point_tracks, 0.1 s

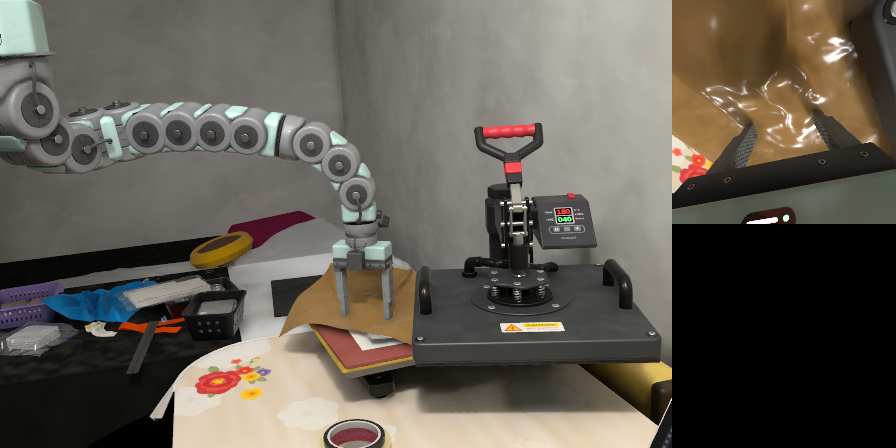R 62 178 1418, 8 97 24, 92 2 -40, 84. Base. Camera 1382, -8 -97 -24
0: (361.4, 253.5, 1.390)
1: (342.0, 307.8, 1.439)
2: (389.4, 311.6, 1.397)
base: (0.000, 0.000, 0.000)

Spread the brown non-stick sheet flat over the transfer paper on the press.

0: (361.7, 255.1, 1.390)
1: (342.9, 308.9, 1.441)
2: (389.2, 313.7, 1.395)
